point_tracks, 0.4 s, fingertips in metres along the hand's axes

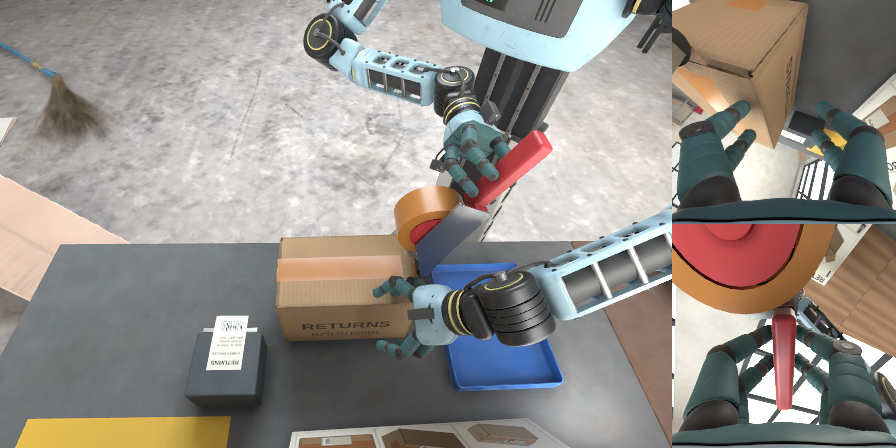R 214 -56 514, 4 79 -61, 90 24 37, 15, tips 19 -15 130, 19 16 131, -19 16 131, -19 -16 131. L 89 155 608, -55 26 80, 4 96 -28, 68, tips 19 41 131, 19 -43 131, -19 -41 131, -19 41 131. Base. Camera 739, 1 -61 -79
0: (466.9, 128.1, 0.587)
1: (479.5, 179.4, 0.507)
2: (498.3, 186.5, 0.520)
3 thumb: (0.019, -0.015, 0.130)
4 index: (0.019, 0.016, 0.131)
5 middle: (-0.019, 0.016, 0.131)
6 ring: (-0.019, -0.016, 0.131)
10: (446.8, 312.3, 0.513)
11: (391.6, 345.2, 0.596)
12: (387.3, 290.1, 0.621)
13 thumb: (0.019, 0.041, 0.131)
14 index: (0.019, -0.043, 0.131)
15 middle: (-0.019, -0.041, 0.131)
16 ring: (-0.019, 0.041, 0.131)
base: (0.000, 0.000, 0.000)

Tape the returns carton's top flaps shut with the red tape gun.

0: (494.7, 135.7, 0.601)
1: (516.4, 187.6, 0.523)
2: (524.1, 193.2, 0.534)
3 thumb: (0.019, 0.010, 0.117)
4 index: (0.019, -0.025, 0.103)
5 middle: (-0.019, -0.026, 0.101)
6 ring: (-0.019, 0.025, 0.101)
10: (445.4, 311.6, 0.518)
11: (390.8, 340.7, 0.603)
12: (387.3, 295.7, 0.625)
14 index: (0.019, -0.034, 0.132)
16 ring: (-0.019, 0.042, 0.131)
